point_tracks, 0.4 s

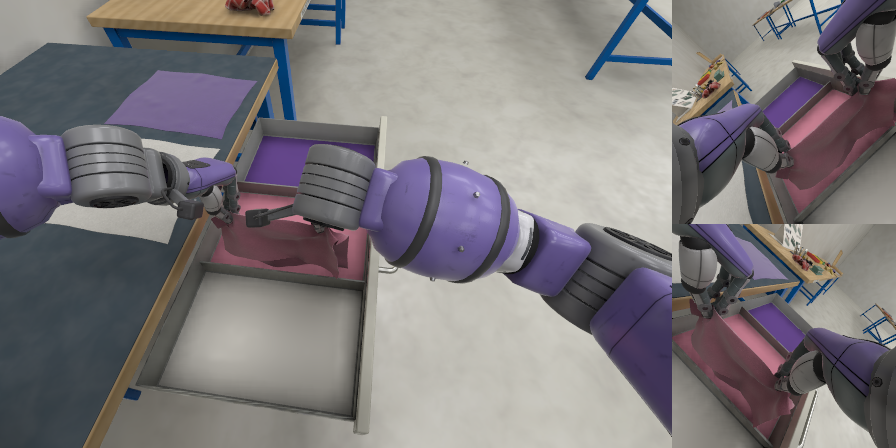R -28 -2 512, 1 58 81, -12 -80 58, 0, tips 14 40 125, 22 50 126, 4 50 125, -13 47 122. L -183 -19 524, 0 58 81, -34 76 -55, 0, tips 15 -40 125, 22 -51 126, 5 -50 125, -13 -47 122. Base. Head 6 54. Camera 1278, 0 -58 -81
0: (313.6, 169.6, 0.414)
1: (318.6, 226.4, 0.506)
2: (317.5, 216.8, 0.517)
3: (0.014, 0.040, 0.125)
4: (0.022, 0.050, 0.126)
5: (0.004, 0.050, 0.125)
6: (-0.013, 0.047, 0.122)
10: (204.4, 159.7, 0.426)
11: (225.6, 216.6, 0.518)
12: (231.7, 207.9, 0.529)
13: (0.015, -0.040, 0.125)
14: (0.022, -0.051, 0.126)
15: (0.005, -0.050, 0.125)
16: (-0.013, -0.047, 0.122)
base: (0.000, 0.000, 0.000)
head: (0.101, 0.949)

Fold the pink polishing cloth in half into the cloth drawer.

0: (317.0, 175.1, 0.440)
1: (321.1, 228.1, 0.531)
2: (320.0, 219.0, 0.543)
3: (0.018, 0.071, 0.111)
4: (0.019, 0.031, 0.116)
5: (0.005, 0.042, 0.121)
10: (212.7, 165.1, 0.452)
11: (231.4, 218.4, 0.544)
12: (237.3, 209.9, 0.555)
13: (0.018, -0.070, 0.110)
14: (0.019, -0.032, 0.117)
15: (0.005, -0.041, 0.121)
